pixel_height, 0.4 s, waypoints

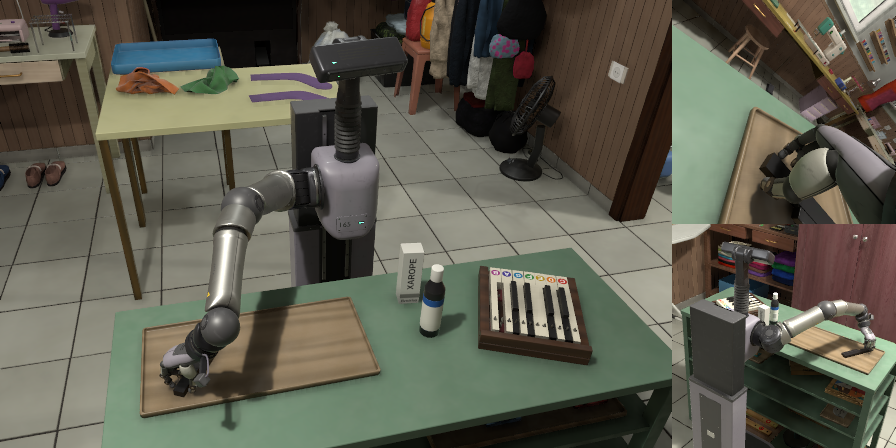R -295 923 798, 0 100 0, -96 0 27, 18, tips 13 18 105, 13 60 105, 5 36 62, -8 34 56. Base. Camera 945, 1 55 83, 100 -2 0

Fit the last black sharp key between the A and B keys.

R181386018500500500497t500504499i500497500m500500500r500500499
